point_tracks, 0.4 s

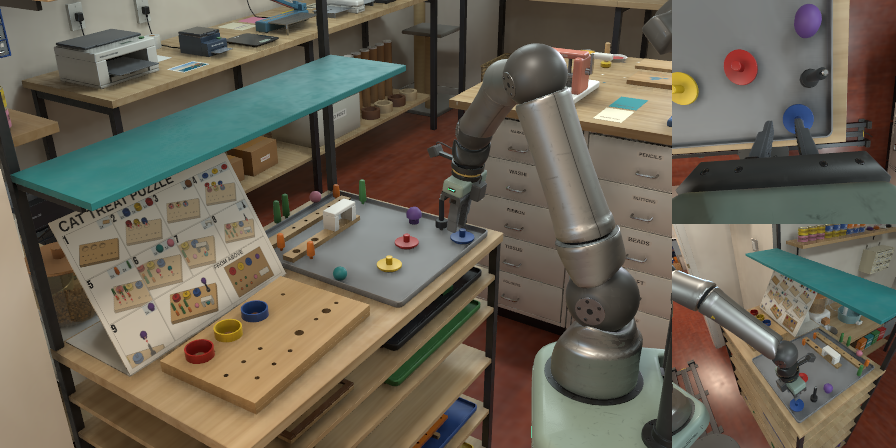R 267 -2 1714, -8 84 53, 61 -38 70, 30. Base. Camera 832, -5 -89 -44
0: (465.1, 174.2, 1.651)
1: (450.4, 226.3, 1.697)
2: (461.8, 217.7, 1.732)
base: (0.000, 0.000, 0.000)

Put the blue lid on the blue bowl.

0: (473.4, 174.0, 1.666)
1: (458.1, 225.5, 1.713)
2: (469.2, 216.9, 1.748)
